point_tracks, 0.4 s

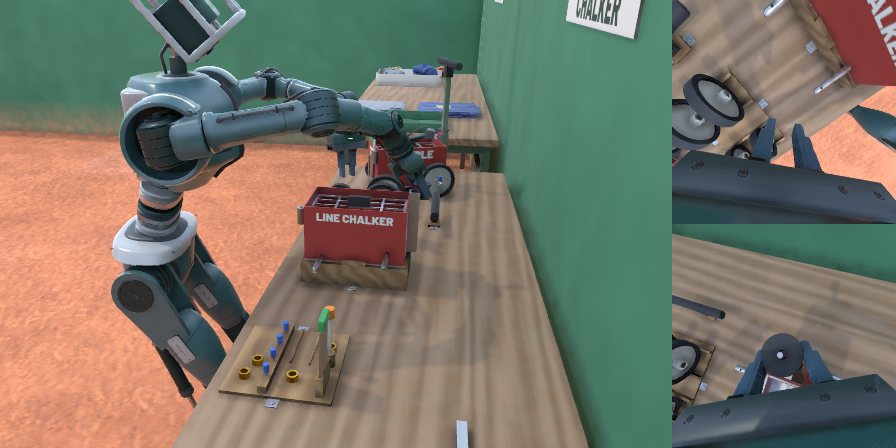R 225 -89 1504, 47 74 48, 34 35 -87, 46. L 34 -156 1726, 5 95 30, -87 19 -46, 24. Base. Camera 1459, 0 -92 -38
0: (401.5, 152.9, 1.446)
1: (414.5, 185.6, 1.532)
2: (426.3, 193.1, 1.475)
10: (344.8, 131.9, 1.690)
11: (340.1, 172.6, 1.716)
12: (352.5, 170.5, 1.736)
base: (0.000, 0.000, 0.000)

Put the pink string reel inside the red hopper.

0: (401.6, 153.1, 1.445)
1: (413.2, 184.9, 1.538)
2: (427.9, 194.2, 1.467)
10: (344.8, 131.9, 1.690)
11: (340.1, 172.5, 1.716)
12: (352.6, 170.4, 1.736)
